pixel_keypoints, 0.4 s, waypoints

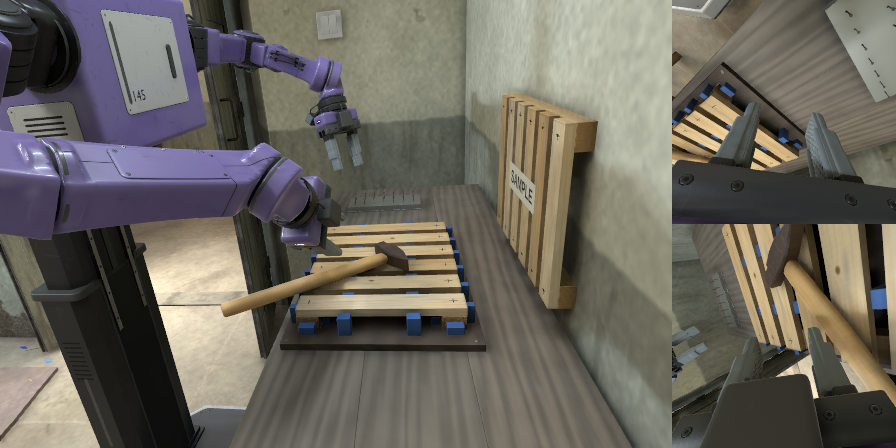R -5 16 691, 38 31 87, -9 95 -30, 48. L 28 -145 1018, 26 96 10, 84 -27 47, 47. Base. Camera 1193, -10 -93 -36

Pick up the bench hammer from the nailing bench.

R437498477486481468474542499 L498334500 B500500500
